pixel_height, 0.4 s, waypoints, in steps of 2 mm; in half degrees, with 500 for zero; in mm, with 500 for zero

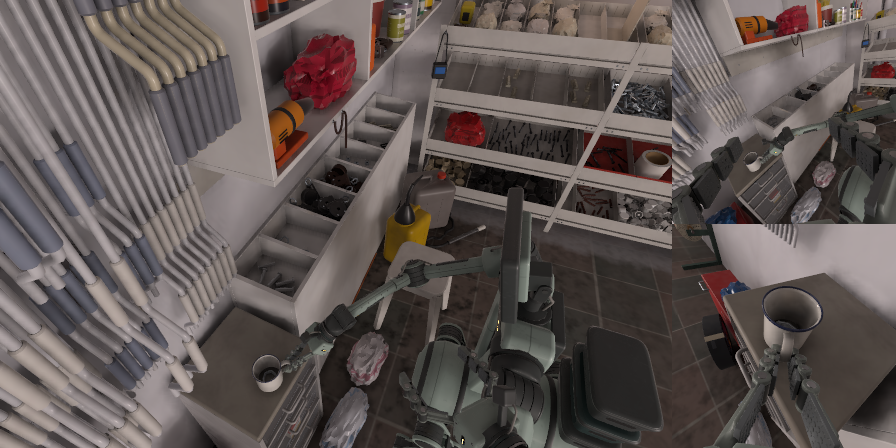R -165 1089 529, -71 65 -28, -37 0 93, 12. L 165 640 311, -39 25 89, 92 2 40, 116. Camera 1783, -1 68 73, 100 2 0

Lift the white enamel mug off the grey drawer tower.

R288361356500500500488 L432357580
